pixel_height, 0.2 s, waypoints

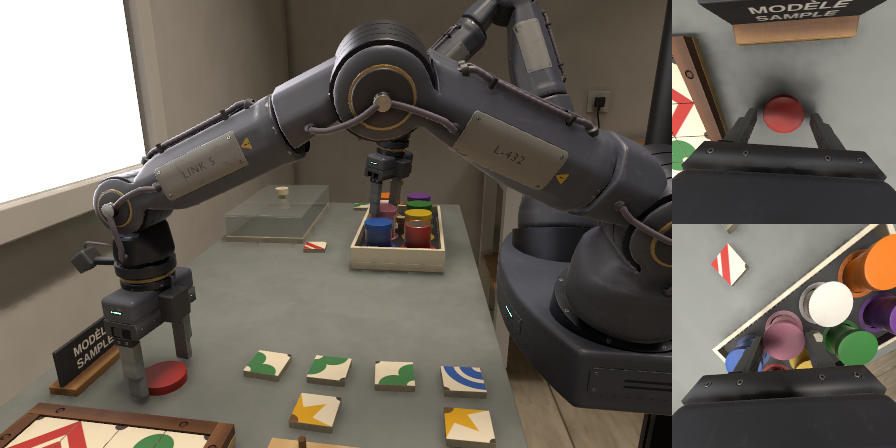R 100 261 997, -12 99 10, 67 0 74, 59. L -236 344 520, 0 100 0, 32 0 95, 77. Base. Camera 366, -1 29 96, 100 3 0

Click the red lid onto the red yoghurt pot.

R382206101497500497495 L163372013500500500478 B500500500
